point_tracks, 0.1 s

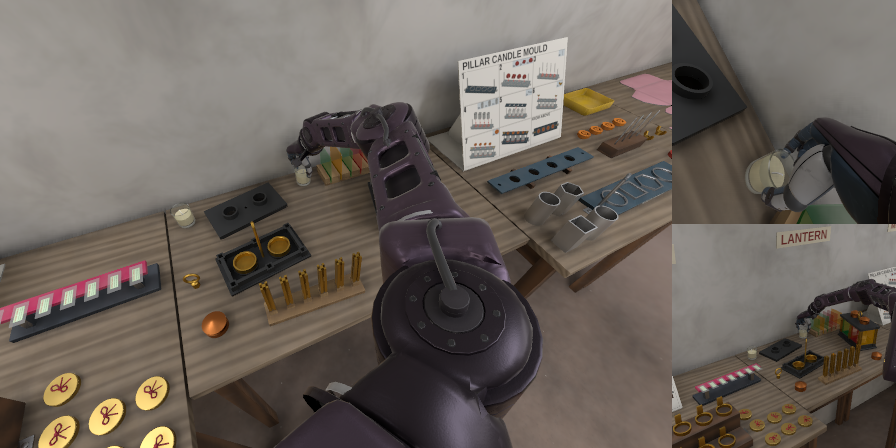R -97 -154 836, 9 56 82, -72 -53 45, 26, tips 12 12 104, 13 63 105, 5 37 59, -8 34 53, -17 33 48. Base. Head -56 50. Camera 586, 0 -64 -77
0: (291.8, 134.6, 0.738)
1: (306.2, 172.5, 0.826)
2: (295.5, 165.2, 0.847)
3: (0.012, 0.012, 0.104)
4: (0.013, 0.063, 0.105)
5: (0.005, 0.037, 0.059)
6: (-0.008, 0.034, 0.053)
7: (-0.017, 0.033, 0.048)
base: (0.000, 0.000, 0.000)
head: (-0.969, 0.869)

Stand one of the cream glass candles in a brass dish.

0: (291.5, 132.6, 0.733)
1: (304.2, 169.7, 0.825)
2: (297.0, 164.8, 0.839)
3: (0.014, 0.031, 0.101)
4: (0.015, 0.045, 0.101)
5: (0.005, 0.037, 0.057)
6: (-0.008, 0.034, 0.051)
7: (-0.017, 0.033, 0.046)
